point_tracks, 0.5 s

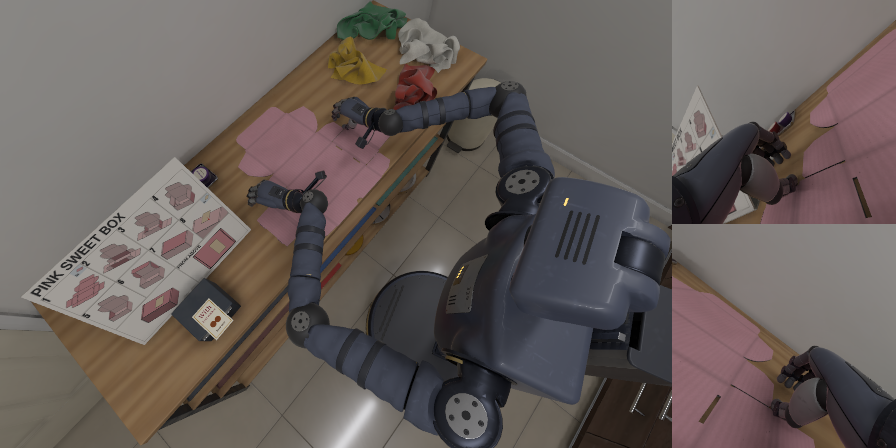R 16 -349 1060, -32 3 95, -69 -70 -21, 24, tips 14 27 124, 21 66 125, 4 66 125, -12 67 122, -28 69 109. L -223 -77 966, -46 24 85, 79 55 27, 24, tips 16 -28 124, 21 -66 125, 4 -66 125, -12 -67 122, -28 -69 109. Base. Camera 1749, -4 -36 -93
0: (352.8, 107.1, 0.947)
1: (343.9, 125.6, 1.065)
2: (335.2, 115.8, 1.056)
3: (0.014, 0.027, 0.124)
4: (0.021, 0.066, 0.125)
5: (0.004, 0.066, 0.125)
6: (-0.012, 0.067, 0.122)
7: (-0.028, 0.069, 0.109)
10: (274.5, 184.7, 0.864)
11: (269.2, 202.2, 0.972)
12: (257.2, 194.2, 0.961)
13: (0.016, -0.028, 0.124)
14: (0.021, -0.066, 0.125)
15: (0.004, -0.066, 0.125)
16: (-0.012, -0.067, 0.122)
17: (-0.028, -0.069, 0.109)
base: (0.000, 0.000, 0.000)

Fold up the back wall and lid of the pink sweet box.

0: (356.5, 116.0, 0.921)
1: (347.6, 134.5, 1.040)
2: (337.5, 123.1, 1.030)
3: (0.017, 0.021, 0.125)
4: (0.021, 0.067, 0.125)
10: (274.3, 196.5, 0.839)
11: (270.3, 214.1, 0.949)
12: (255.7, 204.3, 0.936)
13: (0.012, -0.019, 0.126)
